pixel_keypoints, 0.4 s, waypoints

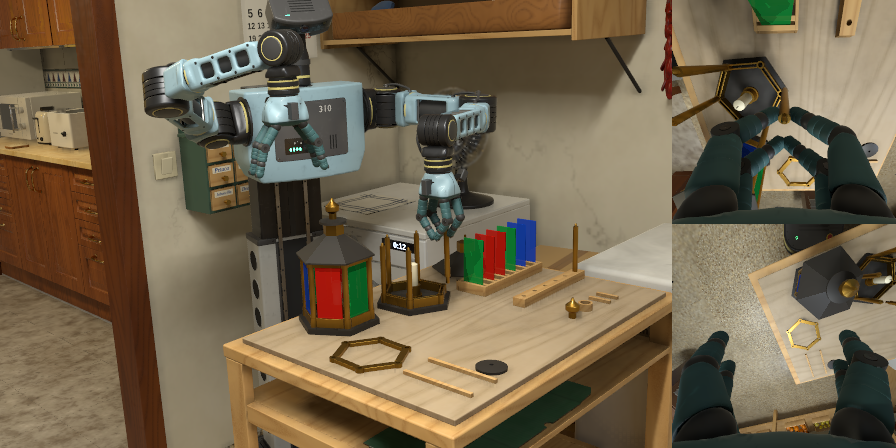R -90 -112 1496, 5 97 24, 91 -15 39, 112, tips 19 -66 131, 19 66 131, -19 66 131, -19 -66 131. L 224 19 1679, 6 97 25, 68 14 -72, 7, tips 19 12 130, 19 -11 131, -19 -6 130, -19 6 130. Base. Camera 616, -6 -97 -24

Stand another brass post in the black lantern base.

R448318500420418500483406500 L593442499598525500592523497t500490496i500516493m500512494r500486493 B500500500
